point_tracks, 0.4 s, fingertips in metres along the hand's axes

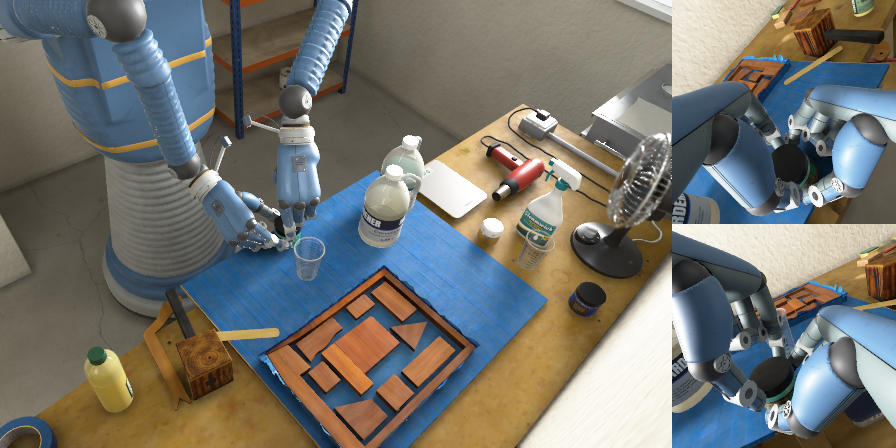R -146 24 1384, 73 35 58, 22 69 -69, 38, tips 27 31 198, 26 117 200, 11 72 101, -19 69 90. L -127 -6 1356, -10 66 75, -19 -75 63, 42, tips 27 -29 198, 26 -121 200, 11 -72 101, -18 -69 90. Camera 1090, 11 -67 -74
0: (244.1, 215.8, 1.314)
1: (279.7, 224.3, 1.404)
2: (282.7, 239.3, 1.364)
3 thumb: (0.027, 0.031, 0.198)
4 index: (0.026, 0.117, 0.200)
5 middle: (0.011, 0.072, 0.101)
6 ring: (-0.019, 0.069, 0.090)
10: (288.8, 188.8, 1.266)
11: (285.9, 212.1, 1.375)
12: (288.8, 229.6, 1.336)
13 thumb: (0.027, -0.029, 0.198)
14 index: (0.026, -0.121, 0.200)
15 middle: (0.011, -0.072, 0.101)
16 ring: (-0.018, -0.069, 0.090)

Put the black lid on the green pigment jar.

0: (244.4, 215.9, 1.315)
1: (280.3, 226.3, 1.399)
2: (282.6, 237.3, 1.370)
3 thumb: (0.029, 0.069, 0.189)
4 index: (0.032, 0.082, 0.190)
5 middle: (0.011, 0.071, 0.102)
6 ring: (-0.018, 0.068, 0.091)
10: (289.2, 188.1, 1.267)
11: (286.7, 214.0, 1.371)
12: (288.1, 227.2, 1.340)
13 thumb: (0.027, -0.040, 0.196)
14 index: (0.028, -0.110, 0.198)
